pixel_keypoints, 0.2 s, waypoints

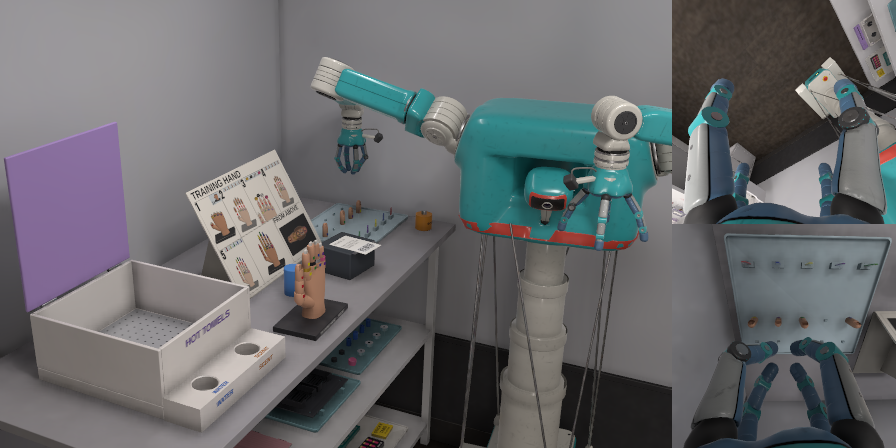R 45 -166 2527, -1 94 34, -95 10 -30, 24, tips 0 -18 123, 18 0 123, 0 19 123, -18 0 123. L 493 12 1562, 0 93 36, -93 -13 33, 126, tips 0 73 123, 73 0 123, 0 -73 123, -73 0 123. Base. Camera 921, 0 -93 -36

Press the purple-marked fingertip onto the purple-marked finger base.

R516380510520436509509438511t500501500i500500500m500500500r500500500 L771416500 B500500500
